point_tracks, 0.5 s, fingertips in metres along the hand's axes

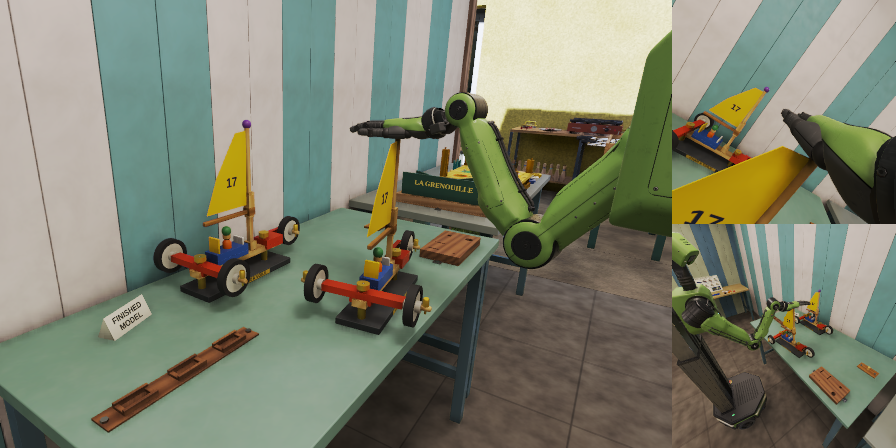R 103 -144 1010, -39 74 55, -68 -63 37, 29, tips 56 104 74, 27 143 97, 5 153 102, -17 145 97. Base. Camera 493, 3 -95 -31
0: (405.0, 114.2, 0.945)
1: (387.8, 166.3, 1.001)
2: (372.3, 153.8, 1.020)
3 thumb: (0.056, 0.104, 0.074)
4 index: (0.027, 0.143, 0.097)
5 middle: (0.005, 0.153, 0.102)
6 ring: (-0.017, 0.145, 0.097)
base: (0.000, 0.000, 0.000)

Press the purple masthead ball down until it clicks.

0: (403.8, 117.6, 0.948)
1: (386.6, 169.4, 1.004)
2: (371.1, 156.7, 1.023)
3 thumb: (0.056, 0.103, 0.075)
4 index: (0.026, 0.143, 0.096)
5 middle: (0.004, 0.153, 0.103)
